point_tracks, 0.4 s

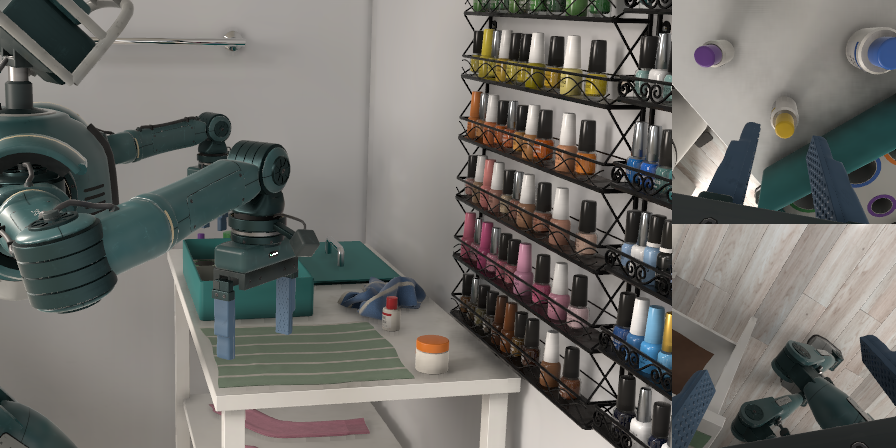R -98 137 1313, -3 98 21, -53 16 -83, 110. L -264 -1 2312, -2 98 21, 83 13 -54, 37. Base. Camera 1273, 2 -98 -20
0: (256.3, 239.3, 1.288)
1: (285.2, 322.1, 1.367)
2: (222.5, 348.5, 1.259)
10: (212.2, 167.6, 2.287)
11: (222.7, 224.3, 2.297)
12: (202.6, 220.8, 2.327)
base: (0.000, 0.000, 0.000)

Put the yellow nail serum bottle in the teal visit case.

0: (256.5, 239.2, 1.289)
1: (285.4, 322.0, 1.368)
2: (222.8, 348.4, 1.259)
10: (212.5, 179.6, 2.291)
11: (223.0, 236.2, 2.300)
12: (202.9, 232.6, 2.331)
